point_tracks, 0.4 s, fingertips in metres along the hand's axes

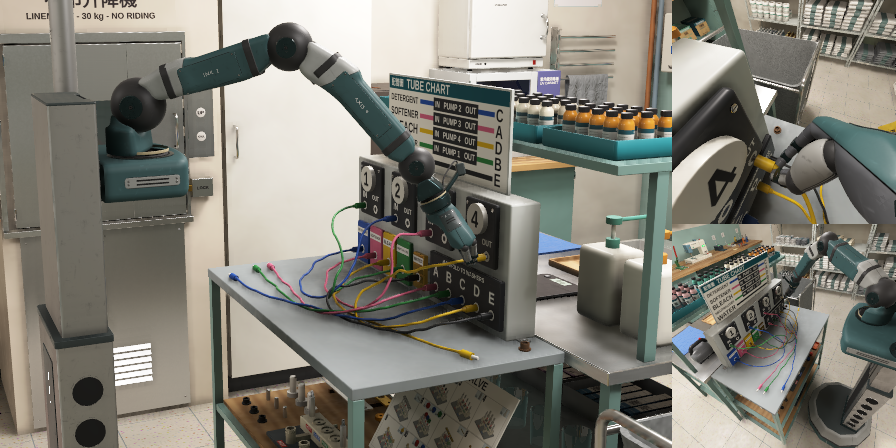R 286 72 2069, 31 62 72, 36 62 -70, 0, tips 15 38 124, 16 56 125, 6 44 67. Camera 707, 0 -98 -22
0: (456.2, 221.4, 1.983)
1: (466.5, 253.5, 2.076)
2: (470.8, 259.5, 2.062)
3 thumb: (0.015, 0.038, 0.124)
4 index: (0.016, 0.056, 0.125)
5 middle: (0.006, 0.044, 0.067)

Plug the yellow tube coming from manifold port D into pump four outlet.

0: (458.1, 220.5, 1.984)
1: (468.3, 252.6, 2.077)
2: (472.7, 258.6, 2.063)
3 thumb: (0.017, 0.054, 0.118)
4 index: (0.019, 0.040, 0.118)
5 middle: (0.006, 0.044, 0.064)
